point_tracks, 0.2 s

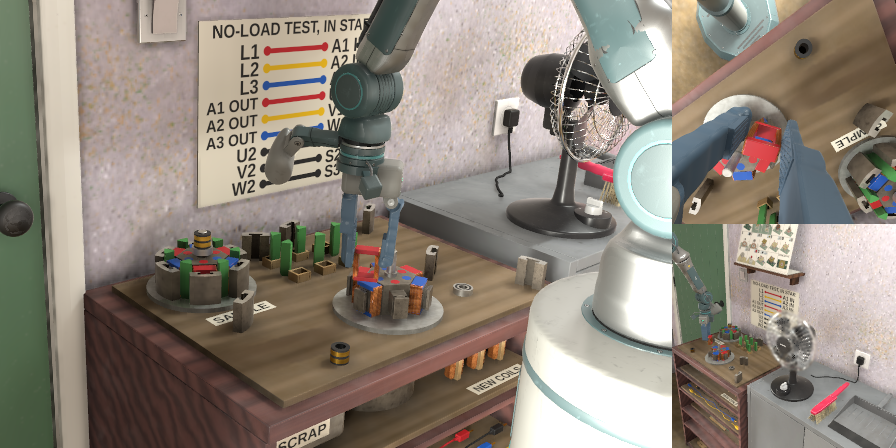R 26 48 1284, -7 94 34, -99 -11 9, 37. Camera 604, 6 -94 -34
0: (359.0, 177.3, 1.243)
1: (372.0, 257.8, 1.282)
2: (333.3, 253.5, 1.287)

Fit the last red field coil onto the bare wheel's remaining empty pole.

0: (383.8, 181.5, 1.228)
1: (392.7, 261.4, 1.271)
2: (360.1, 259.9, 1.268)
